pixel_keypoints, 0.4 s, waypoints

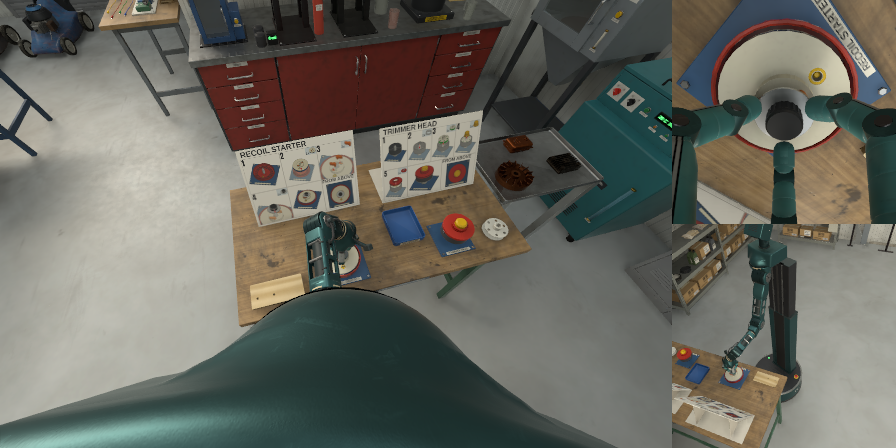R 16 94 913, 1 51 86, -85 45 -27, 40, tips 0 -29 153, 24 14 152, -25 14 152. Base. Camera 918, 0 -52 -86

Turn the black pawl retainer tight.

R504514500510534498498545501t500508500i494497500m506497500 B500500500
